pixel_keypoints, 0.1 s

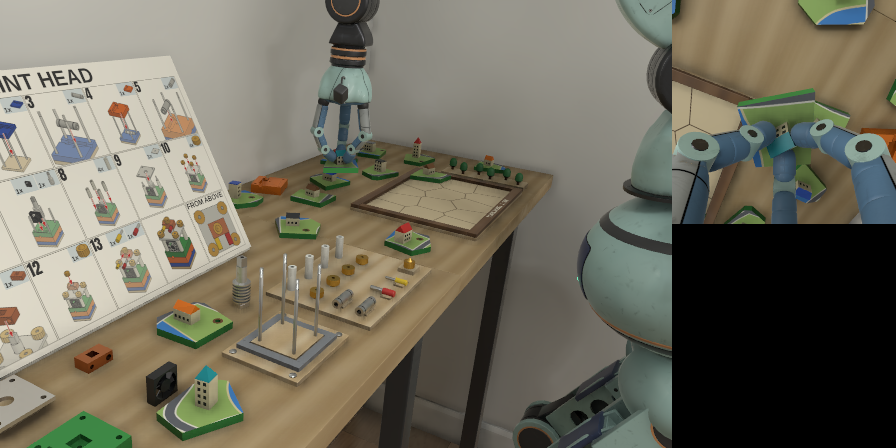R 7 -123 1084, -8 94 34, -81 -26 53, 14, tips 0 -16 146, 12 8 146, -12 7 146. Base. Camera 380, 7 -93 -36

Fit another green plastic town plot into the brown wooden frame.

R531289515529393518521390515t500508496i493497497m509492494 B500500500
